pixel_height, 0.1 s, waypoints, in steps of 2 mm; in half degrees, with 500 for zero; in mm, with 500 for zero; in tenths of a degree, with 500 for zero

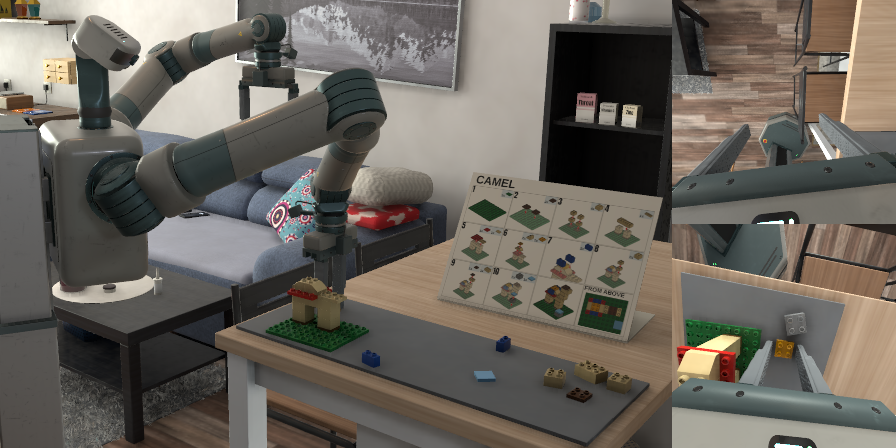R -5 635 1720, 0 100 0, 60 0 80, 44. L -165 343 2157, 0 100 0, 86 0 -51, 128. Base. Camera 1546, 0 26 97, 100 -1 0

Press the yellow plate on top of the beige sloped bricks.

R329305456500501500456 L268133602501501499500 B500501500
